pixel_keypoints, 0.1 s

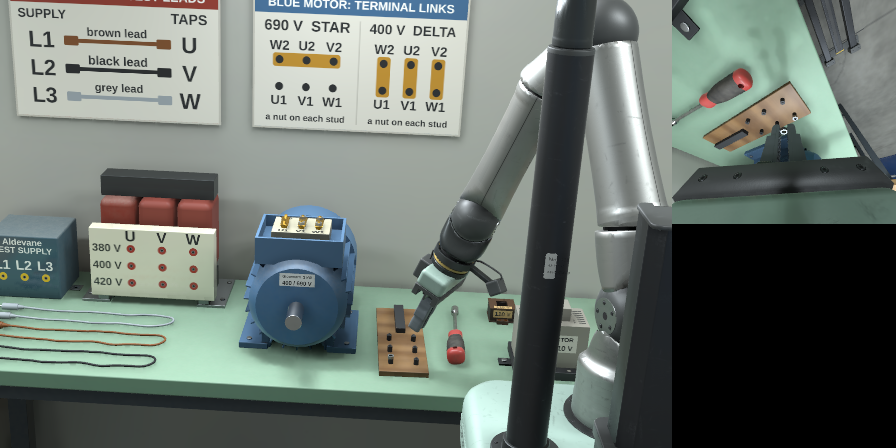R 141 166 1667, -36 79 49, -51 27 -82, 9. Camera 800, 4 -94 -34

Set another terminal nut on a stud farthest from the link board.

R607524493579604491575610495
